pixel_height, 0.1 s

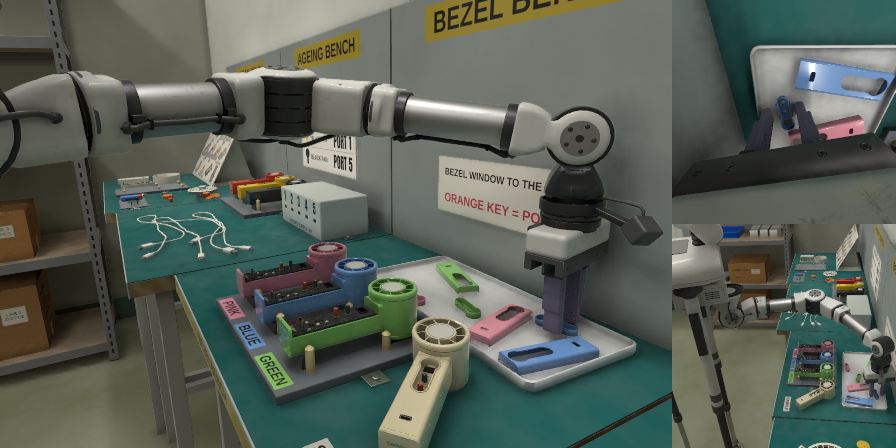R 272 268 520, 1 100 0, -79 1 -61, 32. Base. Camera 290, -1 26 97, 100 4 0

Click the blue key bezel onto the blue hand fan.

R561318019500500500500
